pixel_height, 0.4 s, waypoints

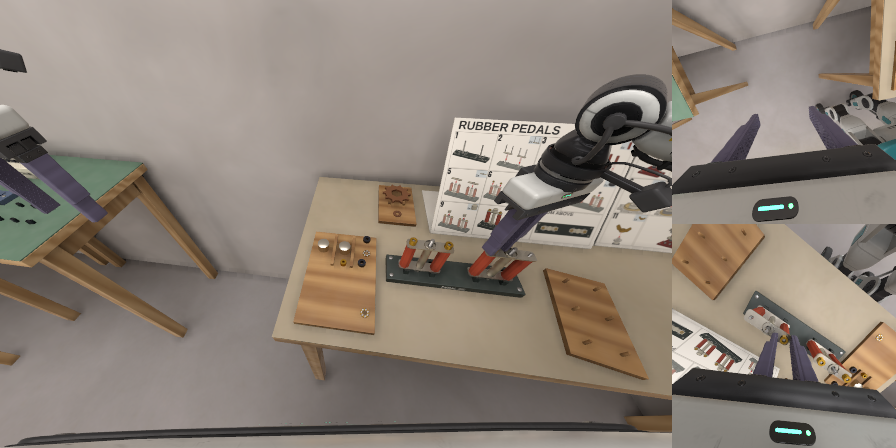R 323 362 266, 1 100 0, -95 1 -30, 23. L -459 270 277, 0 100 0, 98 0 -20, 92. Base. Head -1 48. Camera 499, 0 75 67, 100 0 0

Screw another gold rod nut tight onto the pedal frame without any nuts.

R496245136500399500500
